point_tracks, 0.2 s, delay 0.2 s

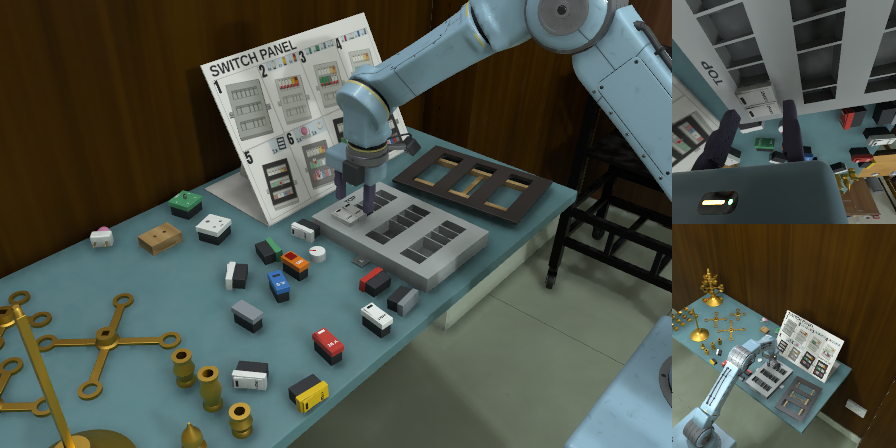R 51 -33 1081, 0 82 57, 72 39 -57, 53. Camera 1475, 0 -82 -57
0: (366.5, 140.1, 1.012)
1: (349.1, 195.5, 1.101)
2: (381.0, 211.5, 1.060)

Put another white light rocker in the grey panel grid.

0: (380.2, 159.6, 0.909)
1: (360.7, 219.1, 0.998)
2: (395.6, 238.2, 0.955)
